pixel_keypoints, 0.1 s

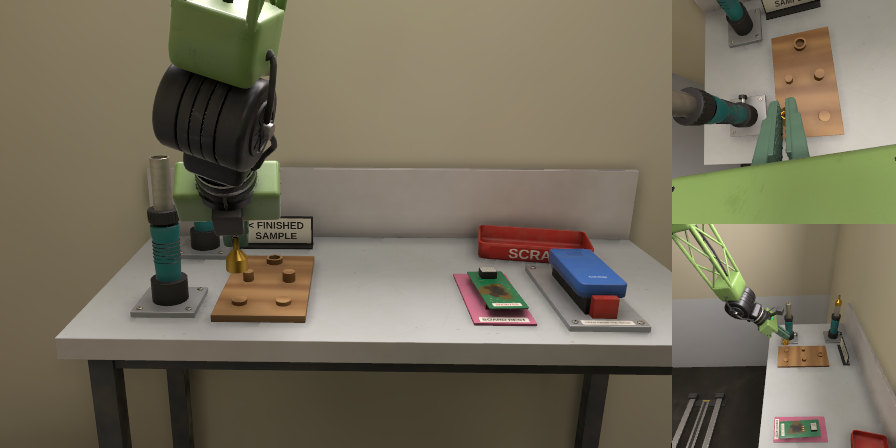R -124 22 775, -6 51 86, 100 -2 8, 7. Camera 340, 0 -95 -30

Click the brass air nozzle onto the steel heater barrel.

R385375479387466482403465482
